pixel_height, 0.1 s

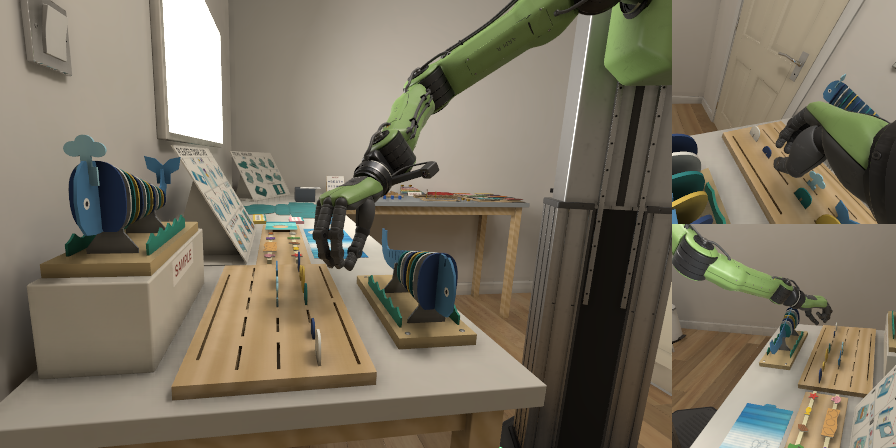R 14 145 505, -10 95 -31, -70 -29 -65, 14, tips 15 33 124, 24 61 125, 6 61 125, -10 40 66. Base. Camera 250, 1 18 98, 100 -3 0

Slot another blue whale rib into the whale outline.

R329271093499529496500t500500500i500500500m499500500r500500500 B500500500
